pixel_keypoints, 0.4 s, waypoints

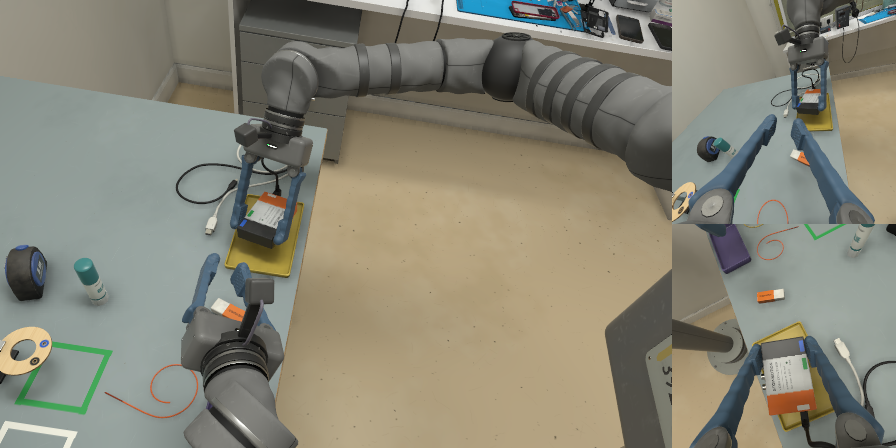R -127 4 809, -25 92 29, -92 -32 21, 64. L -144 63 634, -25 -50 83, 83 33 45, 24. Camera 1500, 11 -63 -77

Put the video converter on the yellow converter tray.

R434416506447524525405513503 L396665500
